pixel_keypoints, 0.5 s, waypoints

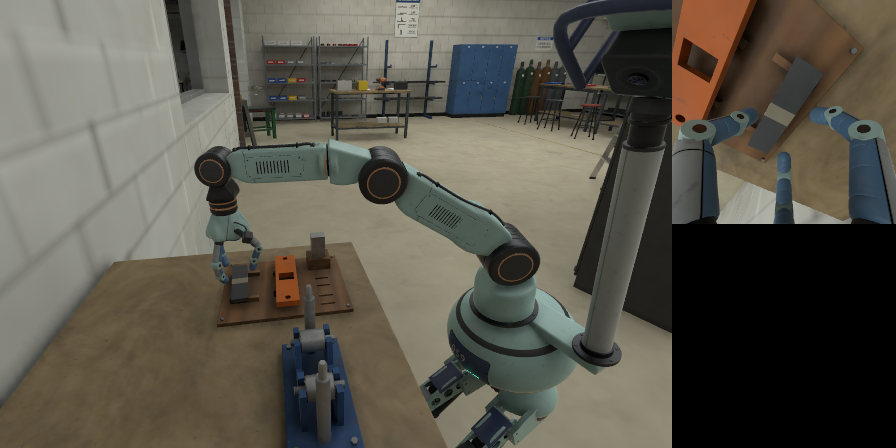R -245 106 852, 2 91 42, -97 12 -21, 68, tips 0 -42 146, 36 21 147, -36 21 146. Base. Camera 516, 0 -91 -41

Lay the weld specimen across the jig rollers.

R392519518419580517380588515t500501500i500500500m500500500 B500500500
